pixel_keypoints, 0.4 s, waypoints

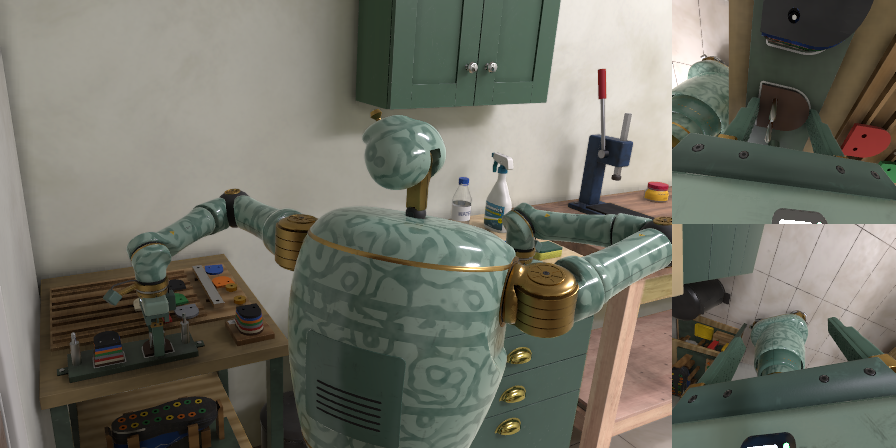R 413 195 1382, -2 94 33, 87 18 -46, 110. L -393 260 1288, -2 95 32, -42 -30 86, 62. Base. Camera 1564, 2 -94 -33

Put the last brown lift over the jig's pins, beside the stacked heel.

R679552500 L317601500318660505325691495 B500500500
